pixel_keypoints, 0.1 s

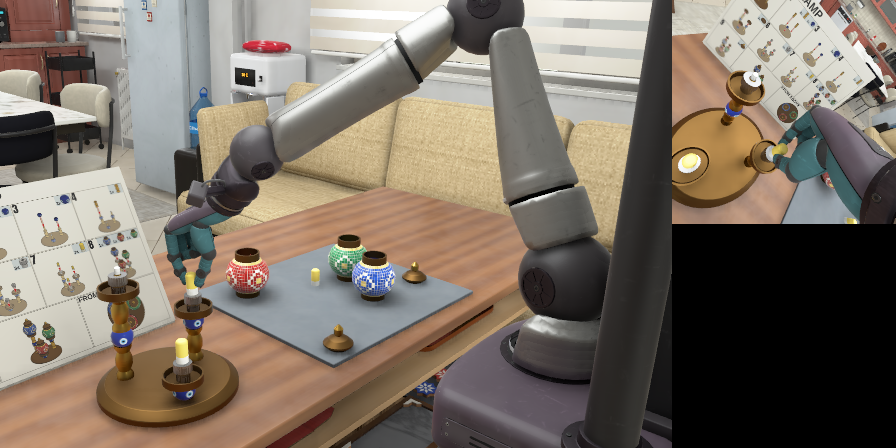R -221 82 1040, -2 94 33, -89 -17 42, 3, tips 15 34 123, 16 58 125, 7 45 63, -10 43 56, -22 41 51. Base. Camera 566, 2 -95 -31

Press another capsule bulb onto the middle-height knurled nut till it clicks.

R352463498361577499352573497t505529487i506469484m500500500r500500500l501500500 B500500500
